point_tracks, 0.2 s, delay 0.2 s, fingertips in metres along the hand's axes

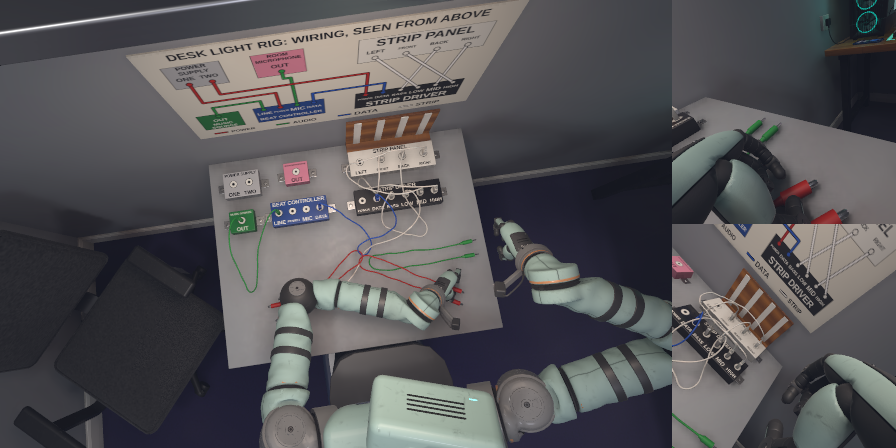R 348 37 896, 2 17 99, -14 -97 17, 11, tips 15 23 91, 15 56 92, 5 37 62. L 324 172 1127, 48 32 82, -35 92 -15, 12, tips 15 -22 90, 15 -57 92, 5 -37 62. Base. Camera 1150, -2 -17 -99
0: (520.2, 232.1, 0.778)
1: (498.2, 247.4, 0.894)
2: (495.2, 233.3, 0.899)
3 thumb: (0.015, 0.023, 0.091)
4 index: (0.015, 0.056, 0.092)
5 middle: (0.005, 0.037, 0.062)
10: (442.8, 277.1, 1.029)
11: (452.9, 292.2, 1.125)
12: (456.5, 281.0, 1.130)
13 thumb: (0.015, -0.022, 0.090)
14 index: (0.015, -0.057, 0.092)
15 middle: (0.005, -0.037, 0.062)
base: (0.000, 0.000, 0.000)

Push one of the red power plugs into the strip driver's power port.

0: (520.4, 231.9, 0.778)
1: (498.4, 247.4, 0.894)
2: (495.4, 233.1, 0.899)
4 index: (0.014, 0.056, 0.092)
5 middle: (0.005, 0.036, 0.062)
10: (443.3, 275.7, 1.035)
11: (453.3, 290.8, 1.130)
12: (456.9, 279.5, 1.135)
14 index: (0.014, -0.056, 0.092)
